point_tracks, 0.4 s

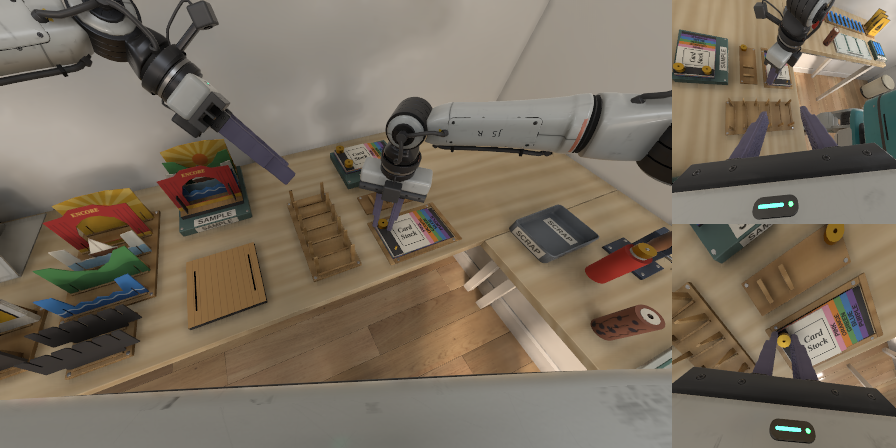R 114 -4 587, 0 59 81, 95 25 -18, 24. L -92 -94 417, 66 53 53, 32 43 -84, 60. Base. Head -2 54. Camera 502, 0 -59 -81
0: (391.7, 186.1, 0.491)
1: (373.4, 219.2, 0.591)
2: (391.2, 223.7, 0.584)
10: (216.9, 114.1, 0.353)
11: (284.5, 174.3, 0.383)
12: (278.1, 162.8, 0.450)
base: (0.000, 0.000, 0.000)
head: (-0.042, 0.939)

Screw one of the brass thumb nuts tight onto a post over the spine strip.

0: (391.6, 186.2, 0.490)
1: (378.6, 216.5, 0.596)
2: (385.9, 226.6, 0.578)
10: (216.8, 113.6, 0.353)
11: (284.5, 173.9, 0.382)
12: (278.1, 162.5, 0.450)
